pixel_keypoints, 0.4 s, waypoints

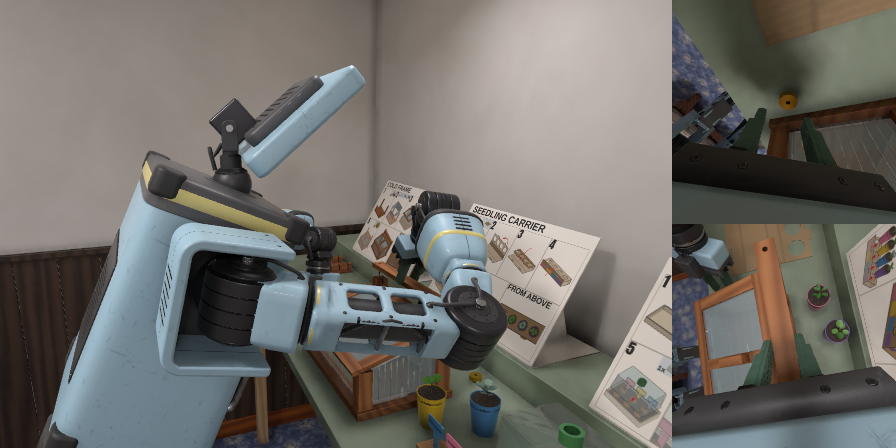R 165 123 1084, -19 73 65, 93 -8 37, 29. L -52 249 1240, -4 100 -6, 99 3 -13, 46. Base. Camera 580, 0 -97 -22

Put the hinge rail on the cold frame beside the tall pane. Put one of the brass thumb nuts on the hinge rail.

R586530502566585507573584497 L481571500492640500467638500 B500500500
